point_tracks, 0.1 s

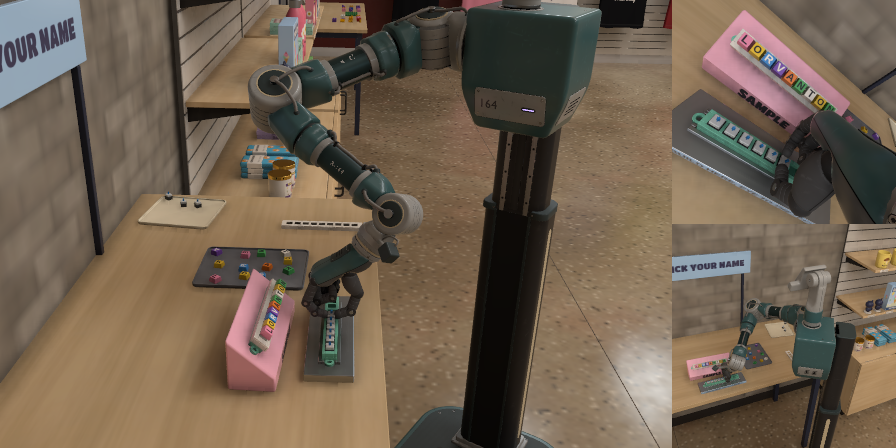R -10 165 1224, -4 93 37, -100 -5 0, 3, tips 18 33 107, 18 58 108, 7 45 63, -11 43 56, -22 42 51. Base. Camera 678, 2 -91 -41
0: (332.1, 255.0, 1.180)
1: (335.9, 317.9, 1.224)
2: (322.6, 317.3, 1.224)
3: (0.018, 0.033, 0.107)
4: (0.018, 0.058, 0.108)
5: (0.007, 0.045, 0.063)
6: (-0.011, 0.043, 0.056)
7: (-0.022, 0.042, 0.051)
base: (0.000, 0.000, 0.000)

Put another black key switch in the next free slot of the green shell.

0: (332.0, 254.9, 1.180)
1: (335.5, 317.7, 1.225)
2: (322.8, 317.2, 1.225)
7: (-0.021, 0.041, 0.051)
